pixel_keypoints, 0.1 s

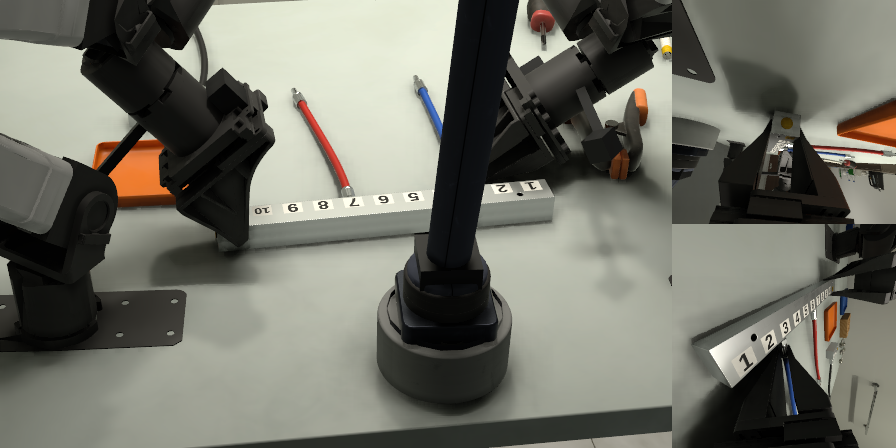R 123 -43 1032, -83 52 21, -54 -64 -55, 10. L -89 0 976, 63 58 52, -15 -57 81, 30. Camera 578, -1 -82 -58

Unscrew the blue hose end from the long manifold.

R745324500637440498627419503 L298373500395481496399519504
